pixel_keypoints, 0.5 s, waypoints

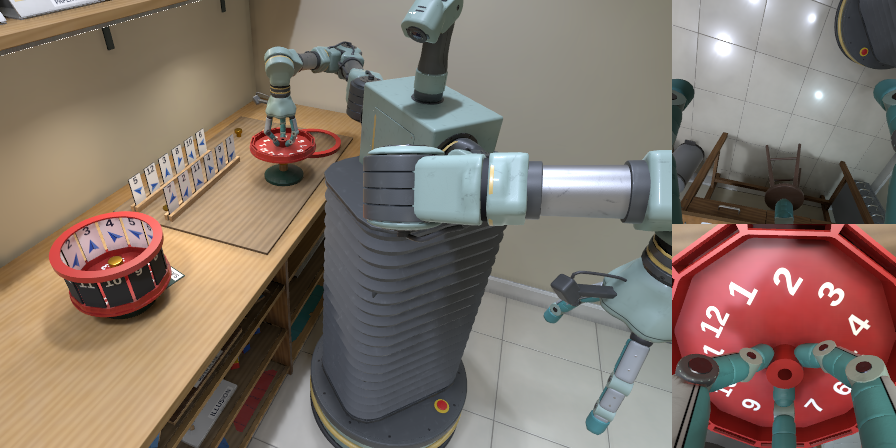R -169 -263 1359, -4 80 60, 85 -30 44, 20, tips 0 -18 146, 15 9 146, -16 9 146. L 315 162 495, -3 79 61, -43 -56 71, 142, tips 0 82 147, 71 -41 147, -71 -41 147. Base. Camera 759, 3 -79 -61

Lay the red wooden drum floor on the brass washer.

R444326506442381508450379503t500525486i469482476m532481476 L821601500 B500500500
